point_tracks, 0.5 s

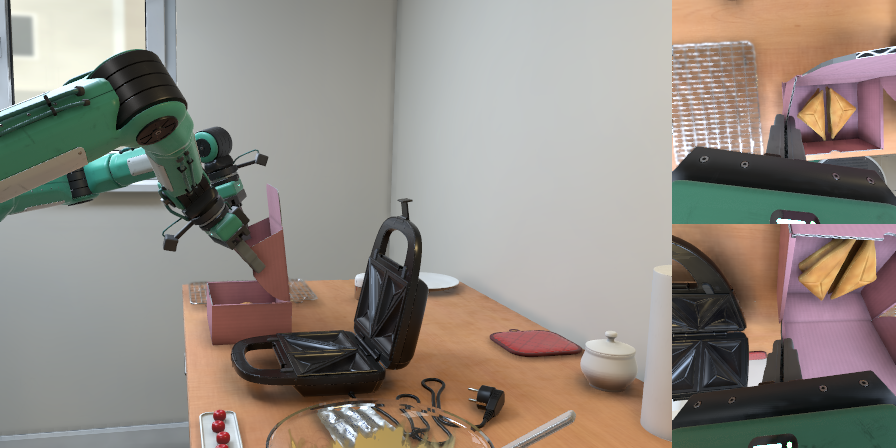R -151 78 1303, 58 72 38, -45 -11 89, 1. L -199 23 1504, 33 93 16, -1 17 -99, 1. Base. Camera 418, 2 -99 -14
0: (215.0, 218.6, 1.258)
1: (257.7, 265.0, 1.294)
2: (253.8, 263.2, 1.313)
10: (225.2, 182.2, 1.484)
11: (244.0, 234.3, 1.493)
12: (245.3, 232.5, 1.514)
base: (0.000, 0.000, 0.000)

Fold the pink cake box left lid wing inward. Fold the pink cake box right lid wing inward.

0: (198.5, 229.4, 1.295)
1: (247.7, 269.7, 1.310)
2: (247.3, 267.0, 1.332)
10: (209.1, 193.4, 1.453)
11: (238.3, 241.6, 1.473)
12: (236.5, 240.0, 1.495)
